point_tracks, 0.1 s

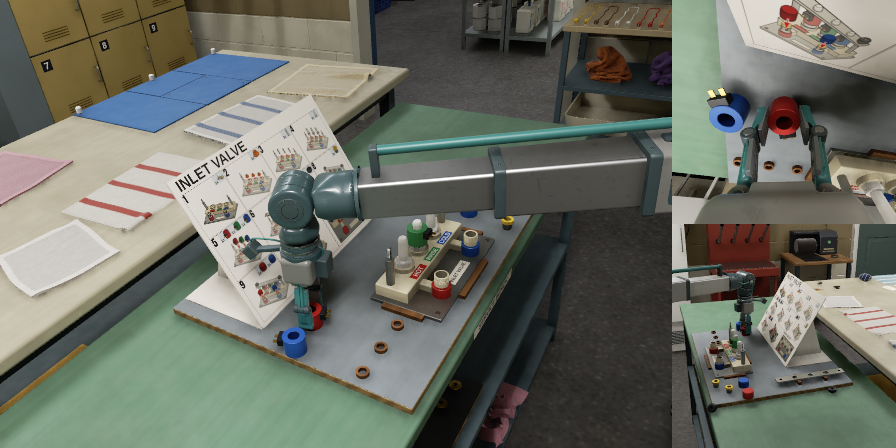R -44 152 1001, 9 84 54, 29 -54 79, 38. Camera 709, -9 -84 -54
0: (301.3, 254.9, 0.936)
1: (304.1, 321.7, 0.978)
2: (315.0, 299.7, 1.024)

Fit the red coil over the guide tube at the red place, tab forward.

0: (301.1, 249.2, 0.930)
1: (304.4, 315.5, 0.975)
2: (314.3, 295.8, 1.016)
